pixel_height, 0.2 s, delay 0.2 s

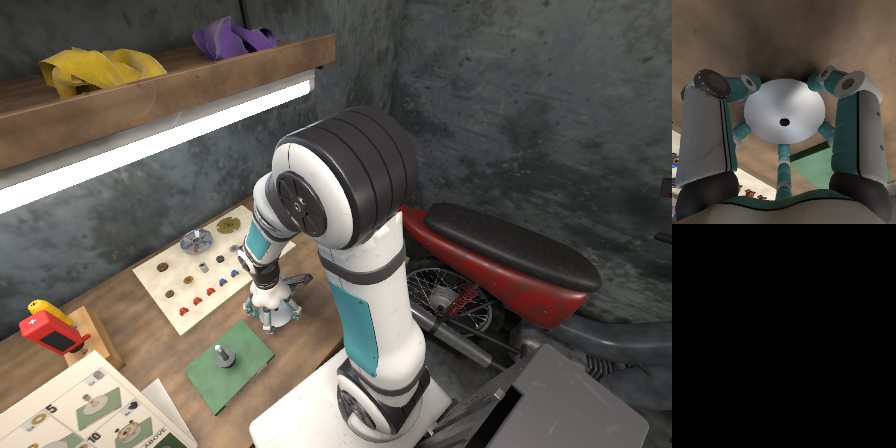R -168 715 363, 0 100 0, -64 0 -77, 94, tips 0 -54 146, 52 -17 146, 33 45 146, -32 45 146, -51 -17 146. Base. Camera 730, 0 71 70, 100 0 0

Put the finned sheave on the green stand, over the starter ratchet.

R275306030500500500485t500521495i472510493m482475492r518474492l528510492
